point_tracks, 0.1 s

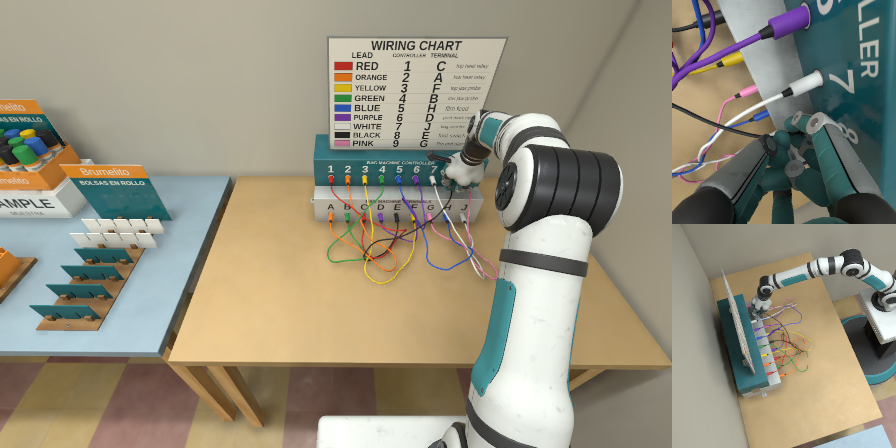R 347 -100 928, 1 47 88, 96 -24 12, 16, tips 0 25 105, 15 -6 146, 8 9 148, 5 -11 125, 24 10 79. Base. Head 0 45. Camera 1557, 0 -71 -71
0: (466.2, 163.8, 0.822)
1: (446.0, 191.0, 0.926)
2: (457.2, 188.2, 0.930)
3: (0.000, 0.025, 0.105)
4: (0.015, -0.006, 0.146)
5: (0.008, 0.009, 0.148)
6: (0.005, -0.011, 0.125)
7: (0.024, 0.010, 0.079)
base: (0.000, 0.000, 0.000)
head: (0.001, 0.785)

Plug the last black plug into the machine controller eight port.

0: (466.5, 163.1, 0.822)
1: (445.4, 190.6, 0.925)
2: (458.4, 187.4, 0.930)
3: (0.000, 0.028, 0.100)
4: (0.015, -0.003, 0.146)
5: (0.006, 0.005, 0.147)
6: (0.012, -0.017, 0.113)
7: (0.021, 0.007, 0.092)
